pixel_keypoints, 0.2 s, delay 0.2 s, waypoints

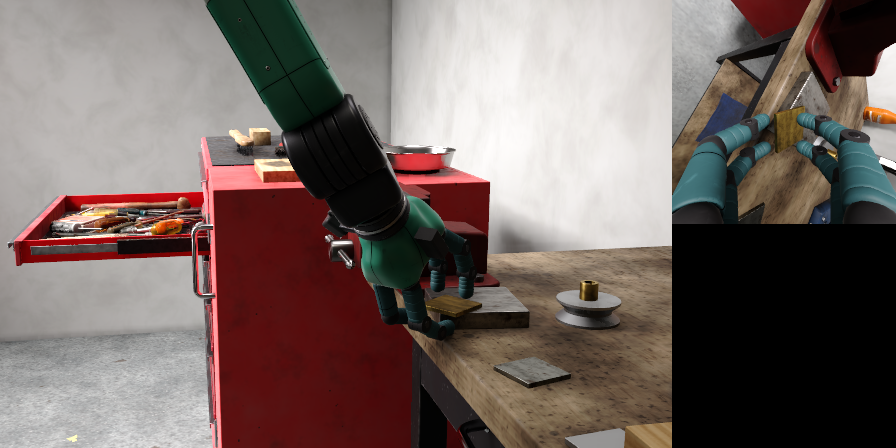R 114 85 853, 46 61 65, 48 -78 40, 30, tips 18 -23 147, 18 22 146, -18 22 147, -18 -24 146. Camera 281, 0 -98 -19

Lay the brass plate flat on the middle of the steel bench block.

R566477506595616498614571499t500500499i500500500m500499499r500500500
